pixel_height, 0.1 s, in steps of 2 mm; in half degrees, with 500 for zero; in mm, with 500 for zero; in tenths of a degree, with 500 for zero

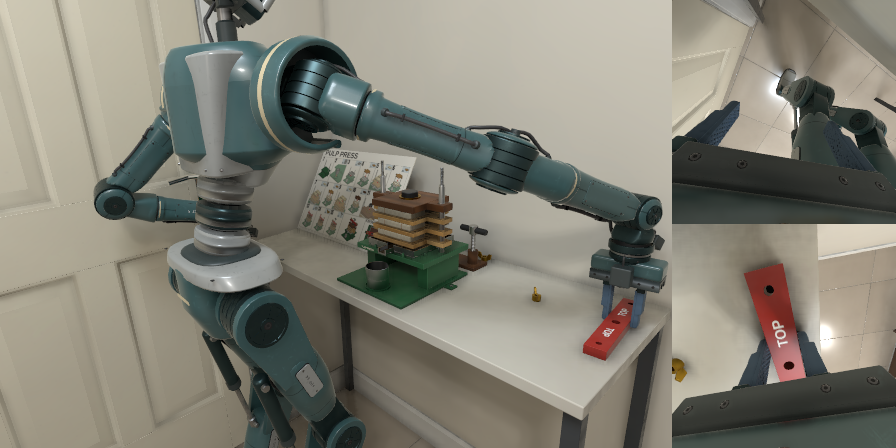R 515 452 736, 0 100 -1, 68 -1 -73, 36. L -299 524 1143, 4 99 -10, 83 -9 -55, 110. Base. Camera 1239, -2 30 95, 100 7 0

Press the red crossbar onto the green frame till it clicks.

R620315394500500500465 L244283358500500500500 B500500500
